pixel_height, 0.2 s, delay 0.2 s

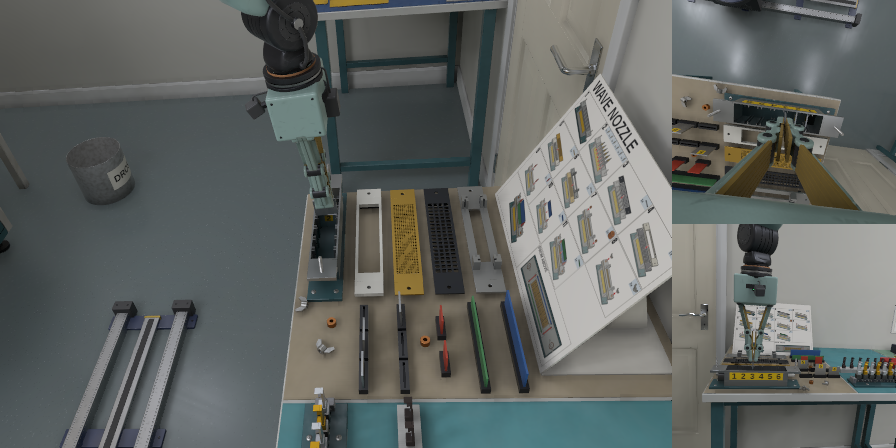R -81 655 798, 8 100 0, 4 0 100, 2. Camera 766, -6 67 74, 100 9 0

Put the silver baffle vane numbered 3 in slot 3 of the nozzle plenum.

R323200097501500506498
